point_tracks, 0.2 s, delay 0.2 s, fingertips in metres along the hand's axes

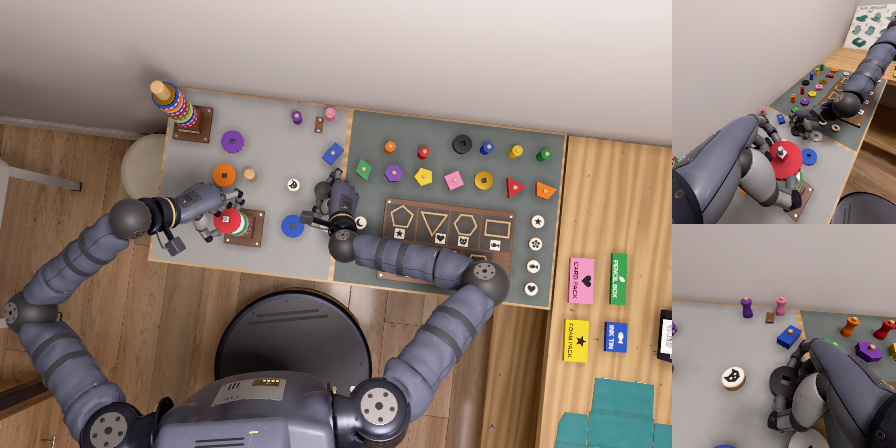R -34 -82 1467, -45 -15 88, 43 -90 6, 26, tips 17 19 107, 16 75 107, 6 45 63, -10 42 56, -22 42 51. L -220 -6 1229, 36 38 85, -65 76 -6, 33, tips 18 -14 111, 16 -79 110, 6 -45 63, -10 -43 56, -22 -42 51. Base. Camera 1458, 0 -7 -100
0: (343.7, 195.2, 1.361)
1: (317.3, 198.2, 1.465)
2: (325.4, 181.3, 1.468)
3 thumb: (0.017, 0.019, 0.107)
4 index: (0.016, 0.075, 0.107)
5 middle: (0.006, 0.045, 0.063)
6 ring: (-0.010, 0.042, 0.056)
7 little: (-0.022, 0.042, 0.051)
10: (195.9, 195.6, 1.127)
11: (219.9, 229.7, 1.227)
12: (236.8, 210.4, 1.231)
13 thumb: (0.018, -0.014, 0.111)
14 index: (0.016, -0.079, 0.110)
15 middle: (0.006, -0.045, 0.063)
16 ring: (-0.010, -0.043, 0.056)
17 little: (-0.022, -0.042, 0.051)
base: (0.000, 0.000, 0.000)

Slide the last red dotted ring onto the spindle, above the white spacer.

0: (343.7, 195.4, 1.362)
1: (318.7, 195.6, 1.467)
2: (324.2, 184.3, 1.469)
3 thumb: (0.016, 0.027, 0.105)
4 index: (0.017, 0.067, 0.105)
5 middle: (0.006, 0.045, 0.062)
7 little: (-0.021, 0.042, 0.051)
10: (202.8, 199.0, 1.185)
11: (227.5, 228.7, 1.286)
12: (239.0, 215.4, 1.288)
13 thumb: (0.018, -0.024, 0.109)
14 index: (0.017, -0.069, 0.108)
15 middle: (0.007, -0.044, 0.064)
16 ring: (-0.010, -0.043, 0.055)
17 little: (-0.021, -0.042, 0.051)
